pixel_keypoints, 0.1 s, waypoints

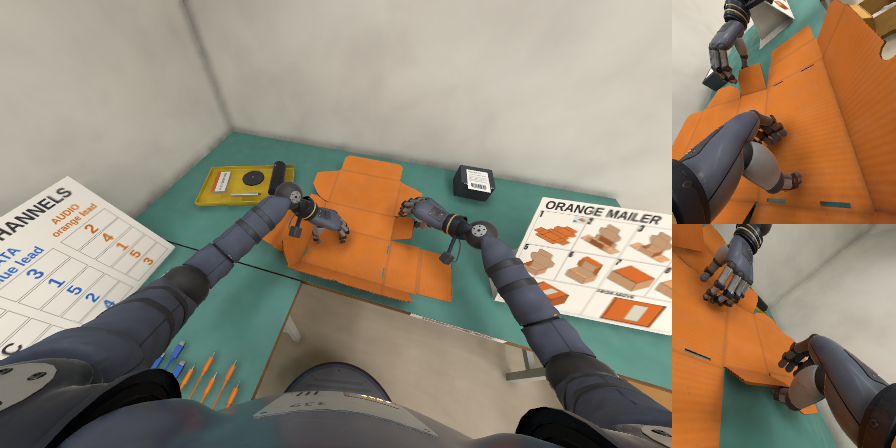R 236 -18 738, -24 9 97, -69 -71 -11, 28, tips 15 27 124, 21 70 125, 4 70 125, -12 67 122, -28 70 109. L -20 53 740, -1 62 79, -100 4 -4, 60, tips 15 -9 124, 21 -86 125, 4 -83 125, -12 -84 122, -28 -86 109. Base. Head 5 52. Camera 631, 0 -62 -78

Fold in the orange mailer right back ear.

R590474500570492494564487500t502521493i500490497m500494498r500499500l500500500 L492491513479525510506524512t500499500i501499500m500495502r500501500l500500500 B500500500 E501500
